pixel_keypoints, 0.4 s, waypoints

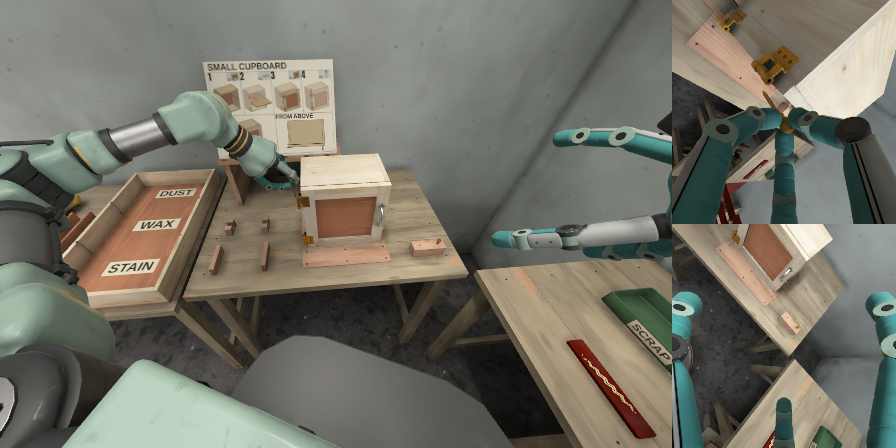R 254 -16 269, -25 -3 97, 89 -40 22, 142, tips 0 -82 147, 71 41 147, -71 41 147. L -119 -112 616, 51 36 78, -7 -89 46, 9, tips 0 13 146, 10 -6 147, -11 -6 147. Base. Head 19 45. Camera 663, 0 -70 -71

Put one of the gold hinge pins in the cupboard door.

R897470500669521500766439500 L419394498455430495454439502t500494497i491504495m507506496 B500500500
